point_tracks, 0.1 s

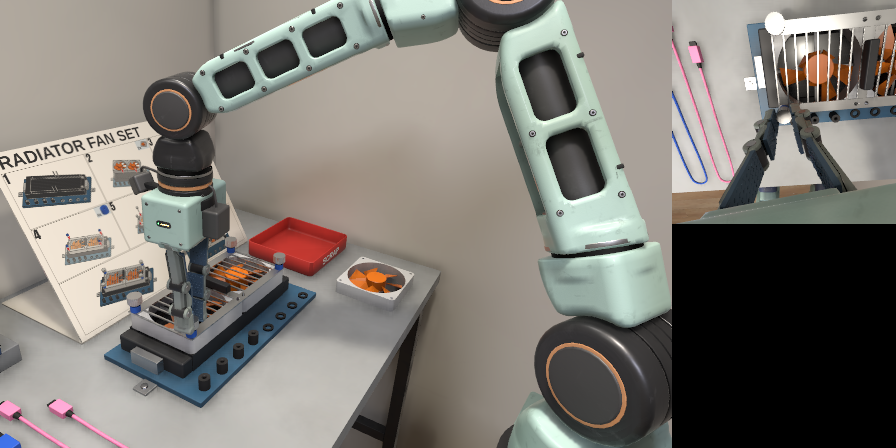R -198 120 656, -9 90 42, 28 -38 88, 19. Base. Camera 505, 9 -90 -42
0: (186.6, 232.2, 0.606)
1: (181.5, 319.4, 0.639)
2: (197.3, 303.7, 0.674)
base: (0.000, 0.000, 0.000)

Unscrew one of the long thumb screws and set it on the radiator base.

0: (186.3, 232.3, 0.606)
1: (176.7, 322.4, 0.632)
2: (200.9, 301.5, 0.679)
